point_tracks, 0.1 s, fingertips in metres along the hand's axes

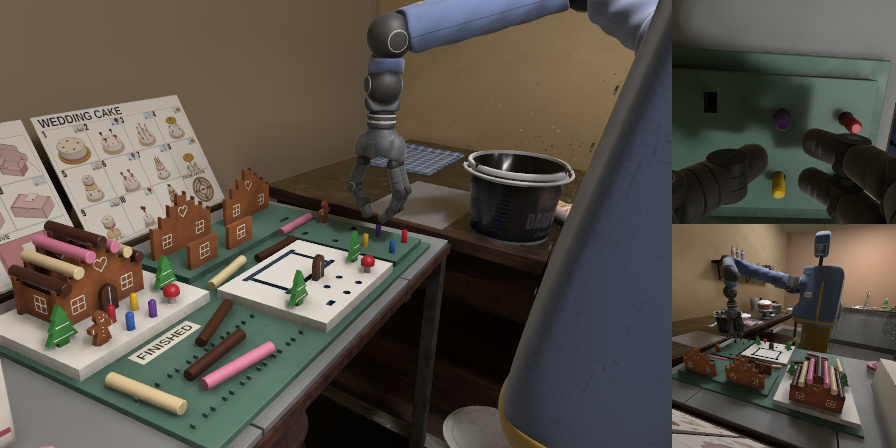R 88 -30 1243, -3 95 30, 88 16 -45, 22, tips 0 -23 177, 15 22 178, -15 21 178. Camera 503, 4 -93 -36
0: (378.8, 153.9, 1.208)
1: (367.2, 207.5, 1.253)
2: (384.9, 210.4, 1.234)
3 thumb: (0.000, -0.023, 0.177)
4 index: (0.015, 0.022, 0.178)
5 middle: (-0.015, 0.021, 0.178)

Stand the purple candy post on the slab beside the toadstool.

0: (378.5, 159.7, 1.216)
1: (368.0, 212.1, 1.265)
2: (385.5, 215.1, 1.247)
5 middle: (-0.015, 0.022, 0.178)
